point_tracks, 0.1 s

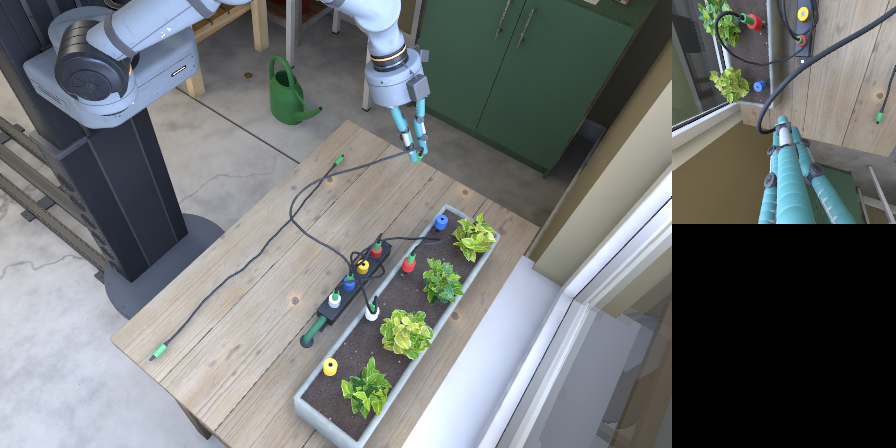R 160 -148 1024, 32 69 66, -94 30 15, 15. Base. Camera 973, 5 -57 -82
0: (400.4, 98.9, 0.945)
1: (422.8, 146.5, 1.021)
2: (406.0, 152.1, 1.026)
base: (0.000, 0.000, 0.000)

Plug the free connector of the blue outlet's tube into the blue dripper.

0: (408.3, 118.8, 0.950)
1: (433.2, 168.1, 1.011)
2: (424.0, 172.8, 1.012)
